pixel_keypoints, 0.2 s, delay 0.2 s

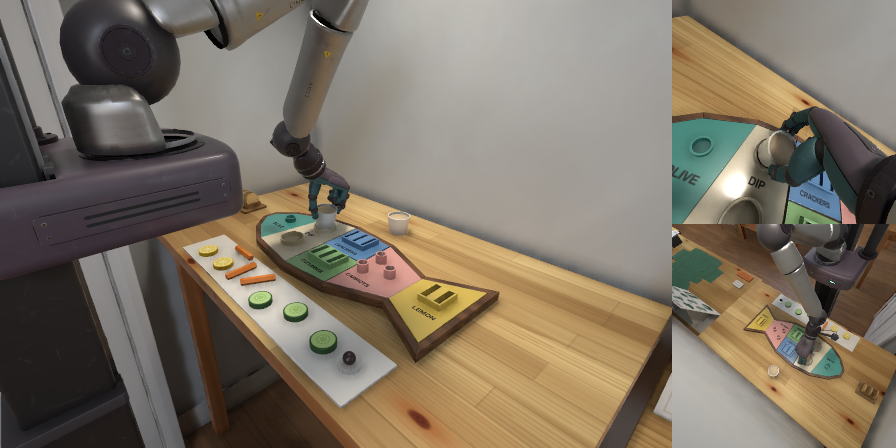R -25 -34 920, -6 86 50, 77 -28 57, 49, tips 15 14 124, 24 78 125, 7 78 125, -10 42 56, -22 42 51. Base. Camera 413, -2 -91 -40

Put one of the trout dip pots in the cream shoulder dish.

R487414519479487511497478502t501514498i499492499m500494499r500500500l500500500 B500500500
